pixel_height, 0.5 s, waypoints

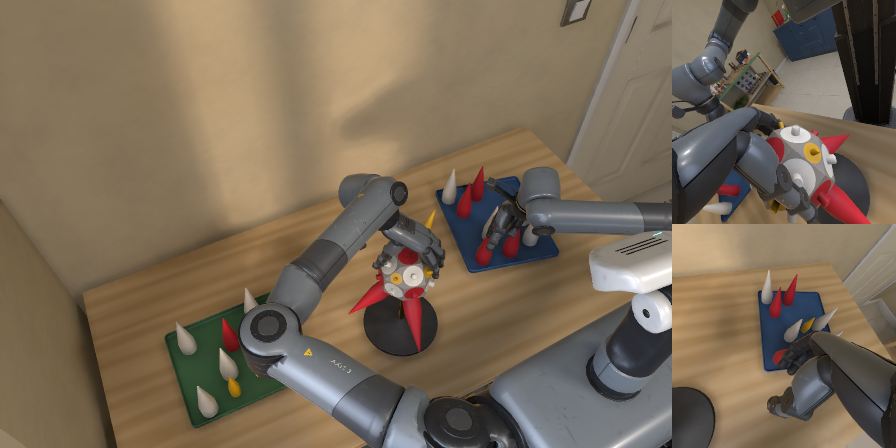R 334 1078 808, -37 87 -32, 34 45 83, 44, tips 17 16 124, 26 77 125, 6 77 124, -13 40 66. L 124 1004 686, -1 100 -2, -99 -1 14, 96, tips 22 19 120, 29 -104 123, 6 -105 125, -17 -97 121. Base. Camera 1253, -2 78 62, 100 3 0

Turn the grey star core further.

R492223166541476462499t500500500i500499500r500500500 L407265248501524500496t483478502i501525504m502519500r502503501 B500500500
